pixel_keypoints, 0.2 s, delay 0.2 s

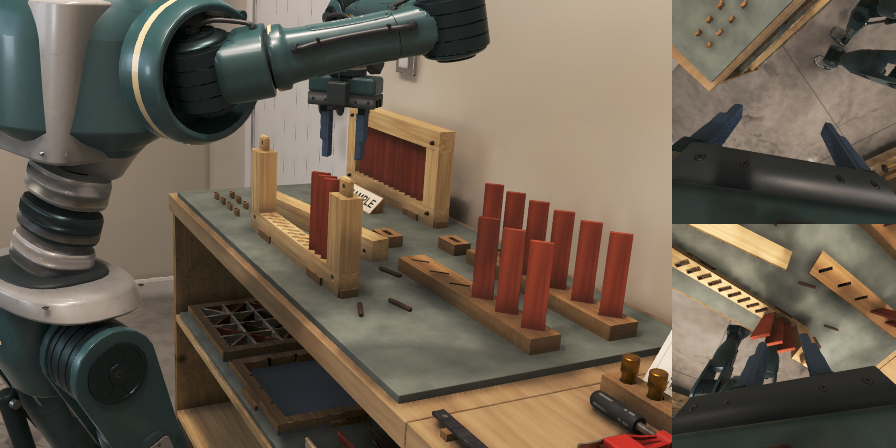R 11 -119 1348, -4 96 27, 94 13 -32, 45. L -417 -262 1627, -4 96 27, -44 23 -87, 110. Base. Camera 484, 4 -96 -27

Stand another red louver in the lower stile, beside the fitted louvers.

R566286461541398462582404461 L285205500
